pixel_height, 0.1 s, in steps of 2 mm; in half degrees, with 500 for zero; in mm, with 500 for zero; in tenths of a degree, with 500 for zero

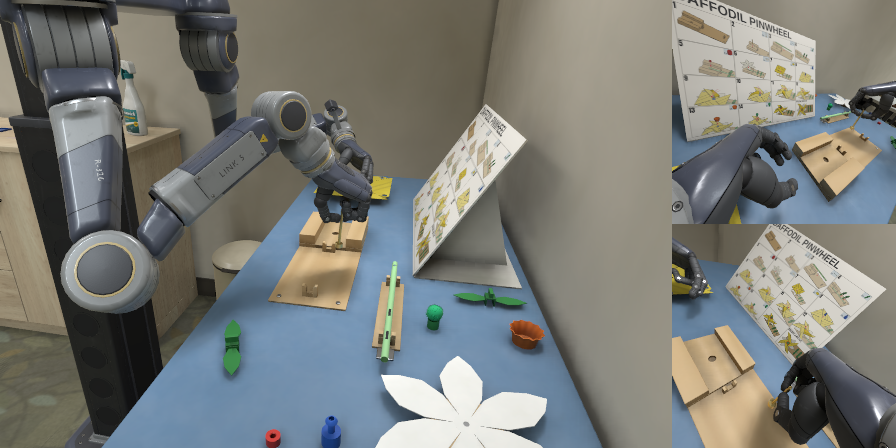R 19 303 705, -5 98 17, 96 0 28, 0, tips 17 36 106, 19 53 108, 7 44 71, -10 41 63, -21 40 57. L 36 326 1007, -33 62 -71, -91 0 42, 26, tips 15 -26 125, 24 -68 125, 6 -67 125, -10 -41 66, -21 -39 60. Base. Camera 1182, 1 39 92, 100 -3 0

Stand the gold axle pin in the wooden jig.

R340213440500500500500t500502499i500499499m500500500r500500500l500500500 L346183428500500500499t500500500i500500500r500500500l500500500 B500500500
